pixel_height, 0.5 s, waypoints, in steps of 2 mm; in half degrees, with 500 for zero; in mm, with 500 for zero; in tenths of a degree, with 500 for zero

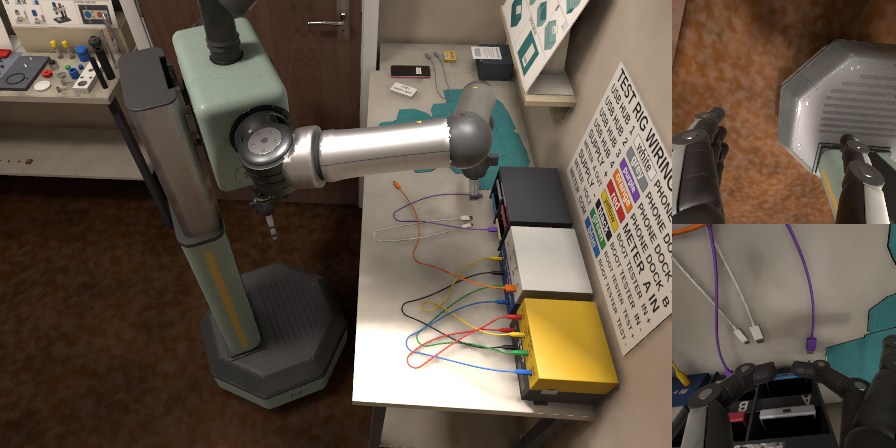R 350 996 891, 15 99 -1, 13 -1 99, 14, tips 0 -17 129, 23 102 129, 0 15 131, -23 102 129. L -287 1421 1128, 0 100 0, 36 0 -93, 126, tips 0 76 145, 23 -74 147, 0 -74 147, -23 -74 147. Base. Camera 1891, -2 79 62, 100 2 0

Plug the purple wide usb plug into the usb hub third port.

R469173453512507500499t500499500i500500501m500500499r500500501 L268221235500500500500 B500500500
